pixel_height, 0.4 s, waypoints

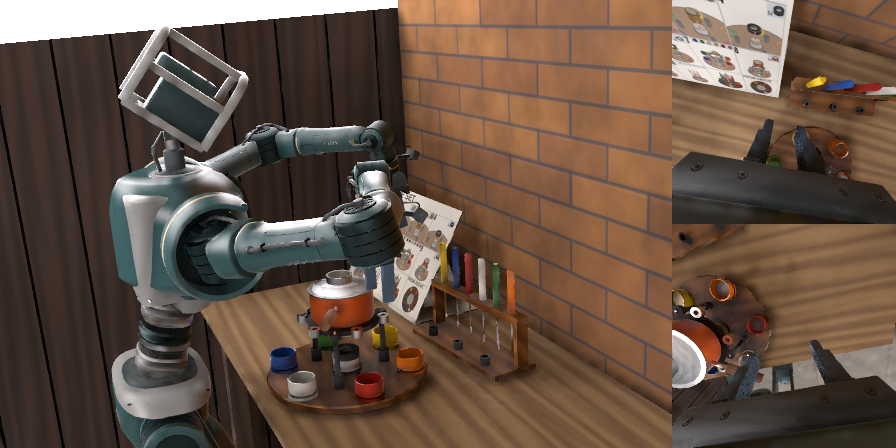R 38 529 1438, 0 100 0, 35 0 -94, 70. L 106 522 1880, 19 98 8, 35 1 -93, 30. Base. Camera 803, -2 27 96, 100 8 0

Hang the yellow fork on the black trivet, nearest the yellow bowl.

R408310275500500500499 L436227260503487492501 B500500500
